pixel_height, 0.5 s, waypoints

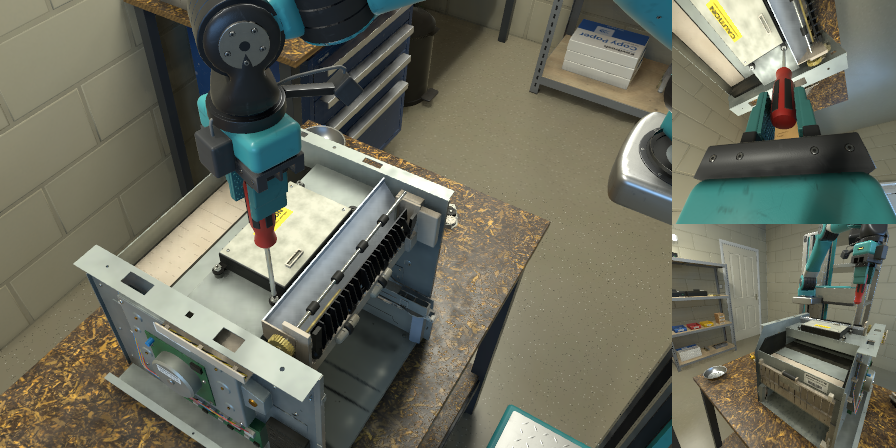R -79 443 452, 0 100 0, 63 0 -77, 27. Camera 941, 0 73 68, 100 0 0

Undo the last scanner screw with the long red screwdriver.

R258196492500500500490
